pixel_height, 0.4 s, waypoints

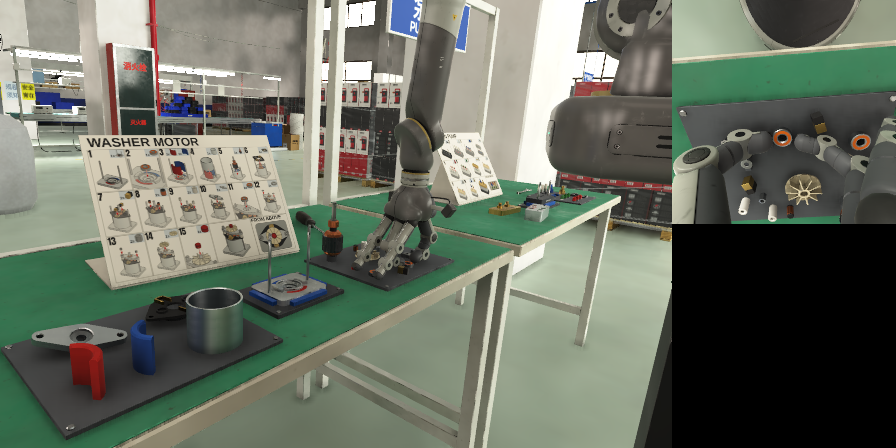R 172 321 954, 0 100 0, -76 0 -66, 26, tips 0 -26 158, 30 124 158, 0 23 160, -30 124 158. Base. Camera 328, 1 24 97, 100 -5 0

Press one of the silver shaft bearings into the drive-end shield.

R406262007500499499488t500504500i500500500m500495500r500500500 B500500500
